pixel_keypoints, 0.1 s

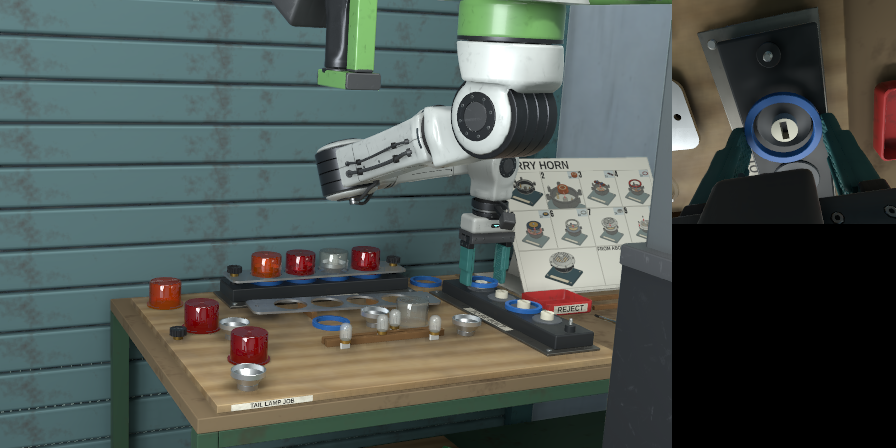R 282 102 1812, -6 97 22, 91 -4 41, 65. Base. Camera 511, 5 -98 -20

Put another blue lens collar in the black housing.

R650494501627587501662583500 B500500500
